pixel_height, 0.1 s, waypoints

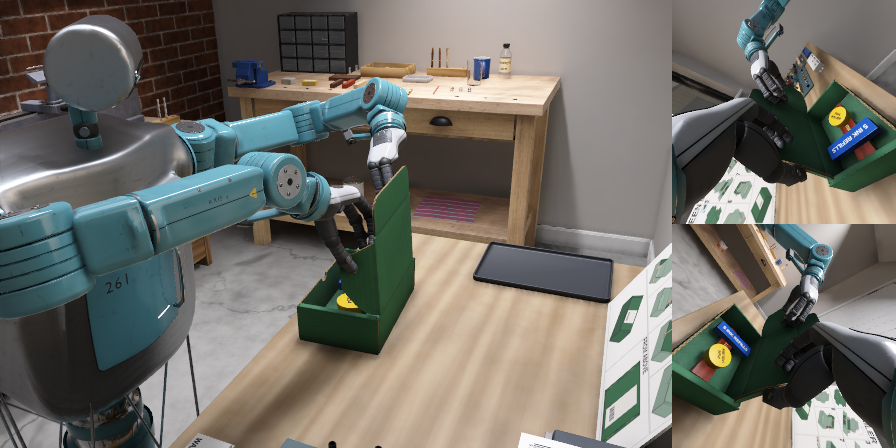R 22 393 804, 39 91 9, 44 -28 85, 38, tips 13 10 124, 21 62 126, 4 64 125. L 86 393 966, 23 91 -33, 25 28 93, 40, tips 14 -7 124, 21 -61 126, 4 -63 125. Base. Camera 563, -2 40 92, 100 4 0

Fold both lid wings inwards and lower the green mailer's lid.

R359247169502493504479t501504500i500490500m500492500 L391207169501508504479t501496500i500510500m500508500 B500501500
